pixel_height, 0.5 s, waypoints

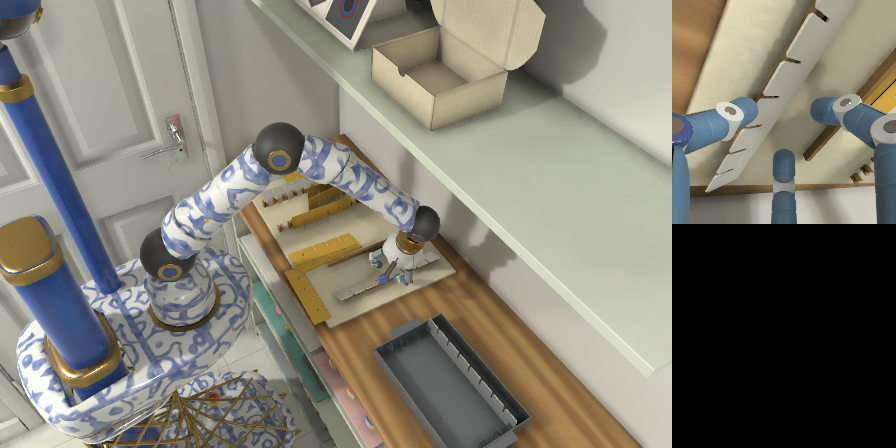R 120 1058 884, -17 93 34, -43 -38 82, 43, tips 0 -30 147, 25 15 147, -26 15 147. Base. Camera 1126, -1 72 70, 100 1 0

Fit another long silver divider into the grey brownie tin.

R389270041500499500501t500500500i500500500m500500500 B500500500
